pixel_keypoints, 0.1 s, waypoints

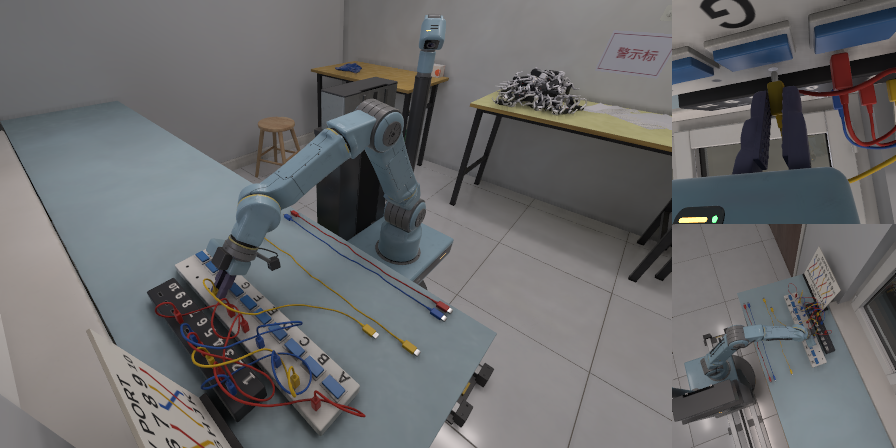R -240 141 635, -45 89 12, 72 43 -55, 11. Base. Camera 555, 2 -80 -60

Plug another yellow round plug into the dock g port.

R409534517384603514390612520 B500500500
